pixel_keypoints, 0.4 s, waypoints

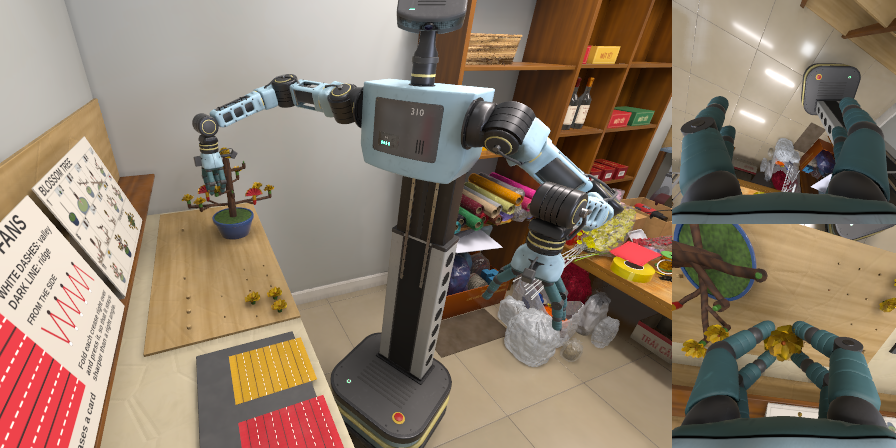R -424 -123 1220, -1 89 46, 56 39 -73, 17, tips 19 -17 130, 19 16 130, -19 15 131, -19 -17 130. L 380 161 704, -2 88 47, -76 -32 57, 112, tips 19 66 131, 19 -66 131, -19 -66 131, -19 66 131. Base. Camera 751, 2 -88 -47

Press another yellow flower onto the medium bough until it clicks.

R371386553376432546377435556t500510496i500484493m500483492r500517493 L702543500
